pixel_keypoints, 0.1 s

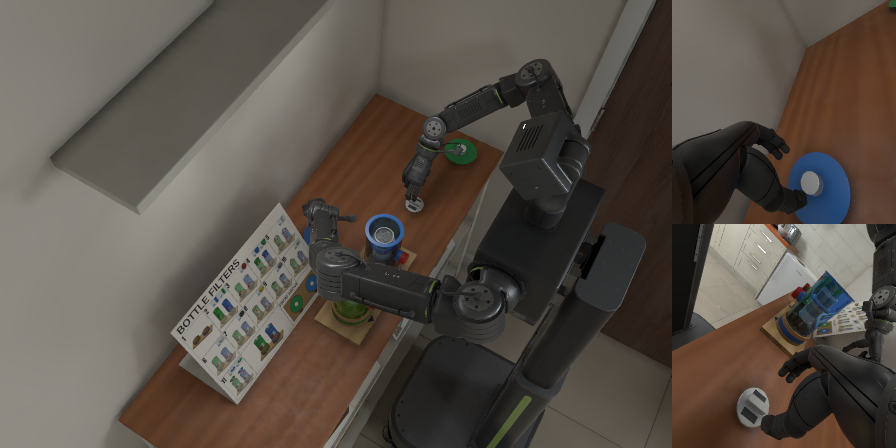R 234 -97 1978, -1 53 85, -53 72 -46, 50, tips 13 8 104, 20 70 105, 5 71 105, -9 34 55, -18 33 50. L -43 -7 1916, 0 53 85, 23 83 -52, 48, tips 13 -9 105, 20 -70 105, 5 -70 105, -9 -34 55, -17 -33 50. Base. Camera 1704, 0 -53 -85

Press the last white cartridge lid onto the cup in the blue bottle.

R583412500584438499574460501i500500500m500500500r500500499l500500500 L483460500487512498480479501t500500501i500500500m500500500r500500500l500500500 B500500500
